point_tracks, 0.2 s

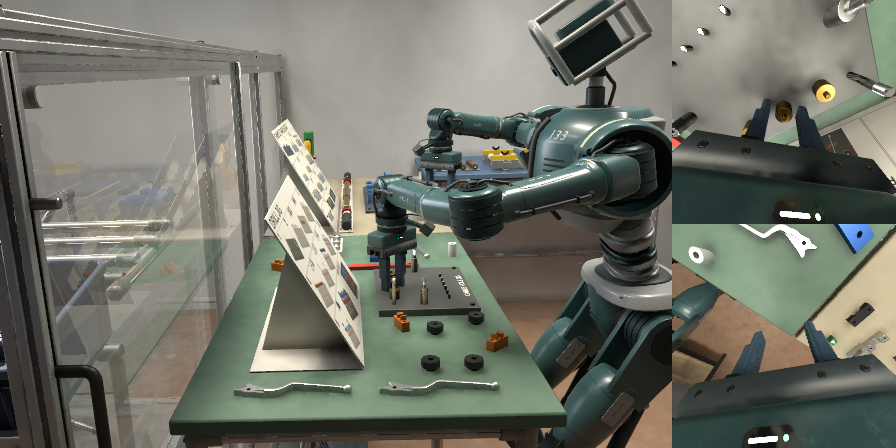R 296 -87 1801, 3 97 25, -75 -14 64, 56. L 125 129 1388, 4 97 23, -72 19 -66, 35. Base. Camera 493, -4 -97 -24
0: (439.6, 150.5, 1.772)
1: (450.8, 194.0, 1.777)
2: (428.0, 191.1, 1.826)
10: (391.0, 229.0, 1.360)
11: (383.6, 285.3, 1.370)
12: (400.3, 279.0, 1.406)
base: (0.000, 0.000, 0.000)

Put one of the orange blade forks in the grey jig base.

0: (439.7, 150.4, 1.772)
1: (450.8, 194.0, 1.777)
2: (428.0, 191.1, 1.826)
10: (391.0, 228.9, 1.360)
11: (382.8, 285.5, 1.368)
12: (401.0, 278.6, 1.408)
